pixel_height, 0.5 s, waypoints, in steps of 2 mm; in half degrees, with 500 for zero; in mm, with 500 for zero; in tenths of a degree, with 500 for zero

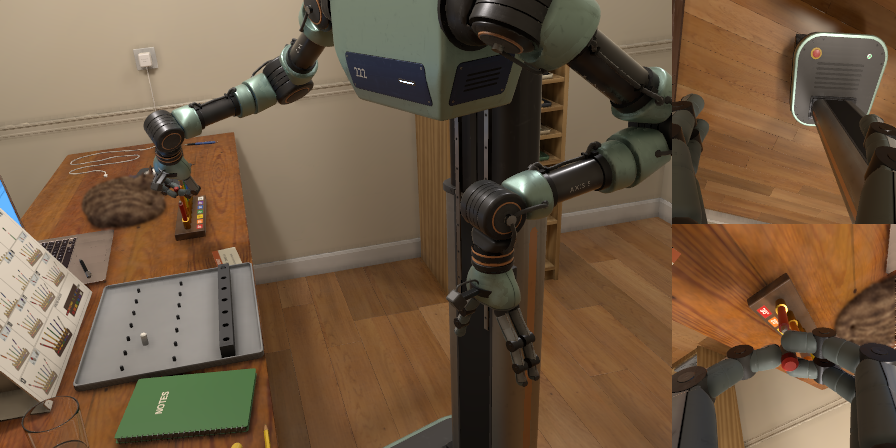R -446 530 1483, -15 83 54, -92 -31 22, 0, tips 0 -10 129, 12 6 130, -12 8 130. L 187 588 814, 0 100 0, -50 0 87, 126, tips 0 75 145, 12 -74 147, -12 -74 147. Base. Camera 1429, -4 40 92, 100 9 0

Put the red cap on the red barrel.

R180201437501500501500t500503499i500497499m500497499 L491348420 B500500500
